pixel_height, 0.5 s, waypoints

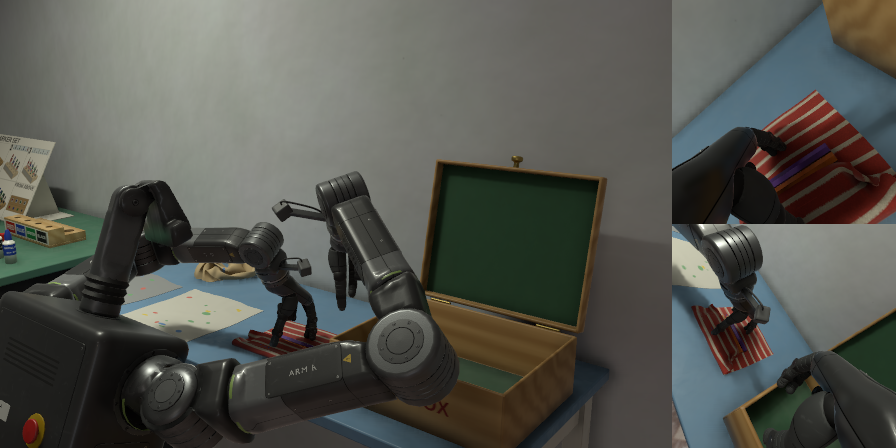R 10 423 1159, 0 100 0, 16 0 99, 49, tips 15 15 125, 24 79 126, 6 79 126, -10 40 66, -22 39 60. L -97 590 1370, -12 98 -15, -63 -19 -76, 94, tips 15 7 124, 24 -101 125, 6 -103 125, -10 -41 66, -21 -39 59. Base. Camera 615, 0 25 97, 100 1 0

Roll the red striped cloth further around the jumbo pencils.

R344294192500500500501t500499500i500500500m500500500r500500500l500500500 L293336023500500500501t500503499i500497500m500495500r500500500l500500500 B500500500
